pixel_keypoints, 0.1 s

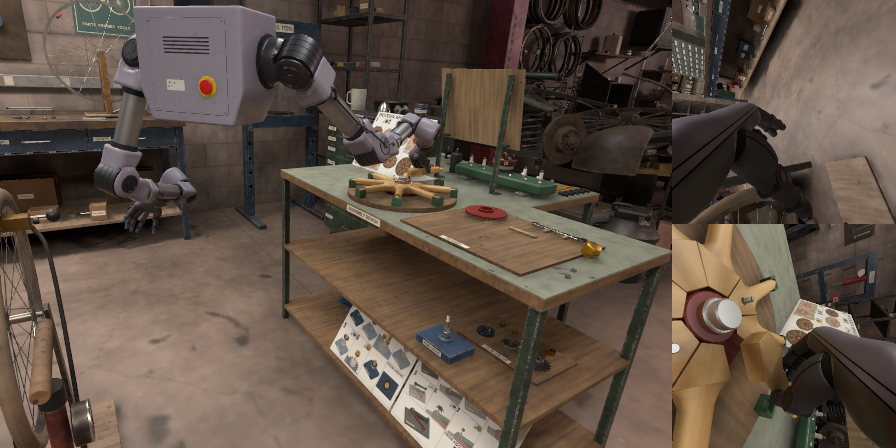R 347 -214 1657, 48 66 57, -53 -30 80, 19, tips 15 28 124, 22 63 125, 5 62 125, -12 43 55, -28 40 51. L -698 25 1540, -22 96 -18, 85 9 -52, 96, tips 15 12 123, 26 -105 124, 5 -106 125, -16 -106 122, -40 -102 103. Base. Camera 1232, 4 -94 -33

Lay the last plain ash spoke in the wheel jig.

R576387502589423506585421499t504532487i499483494m500485493r500499501l500500500 L319462499319511499299506499m500500500 B500500500
